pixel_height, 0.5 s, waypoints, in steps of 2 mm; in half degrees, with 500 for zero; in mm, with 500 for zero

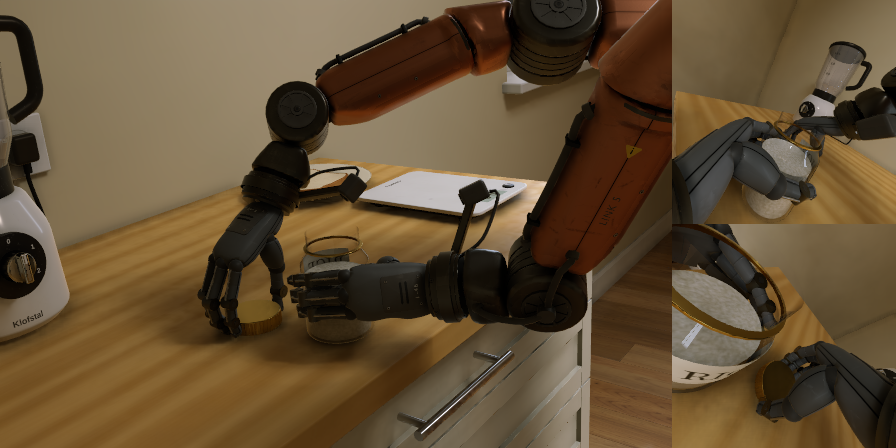R -116 333 731, 0 100 0, -67 0 -74, 52, tips 12 8 105, 18 72 105, 3 73 105, -10 69 102. L -31 289 707, -57 22 79, 82 10 56, 65, tips 13 0 104, 18 -79 105, 4 -75 105, -10 -74 102. Camera 1250, -3 31 95, 100 9 0

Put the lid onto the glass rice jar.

R253306462500500500484t504544486i499472495m500484497r500493499 L330277480500500500479t503451488i499527498m500514498r500507500
